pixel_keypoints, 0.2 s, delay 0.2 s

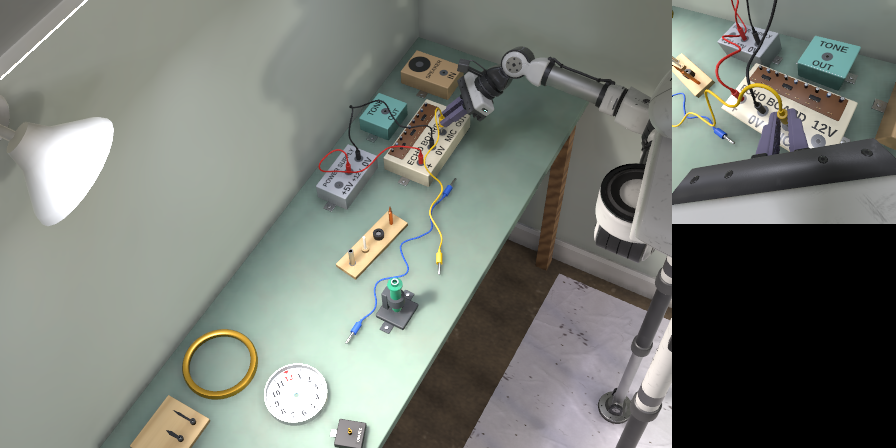R 264 -254 2105, -67 51 54, -14 -80 58, 12. Base. Camera 1669, -10 -58 -81

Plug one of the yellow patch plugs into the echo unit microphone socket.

R645301503609349504607340501 B500500500
